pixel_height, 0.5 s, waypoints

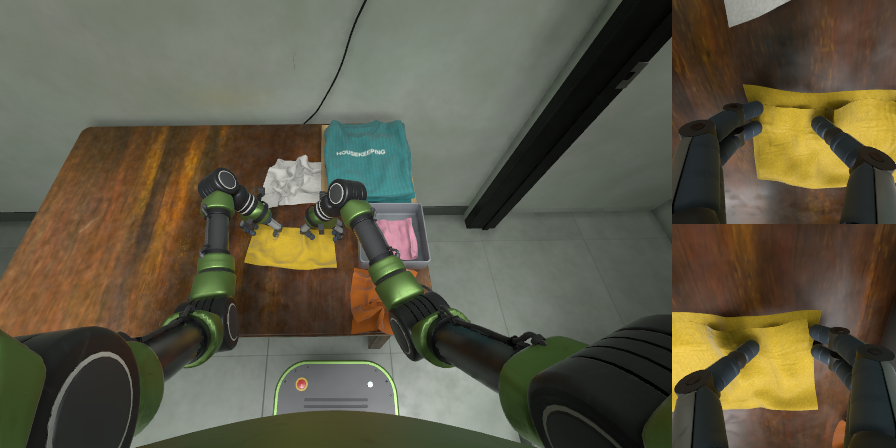R -39 843 440, 2 100 3, 100 -2 5, 52, tips 0 -35 145, 12 34 146, -12 36 146. L -226 842 455, -1 100 4, 98 2 -20, 50, tips 0 38 145, 12 -29 146, -12 -30 146. Base. Head 0 60. Camera 859, 0 87 50, 100 0 0

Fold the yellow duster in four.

R325235016501500500477t500509499i500493499m500492500 L260230017502500500472t500484499i500512499m500511499 B500501500 E501500
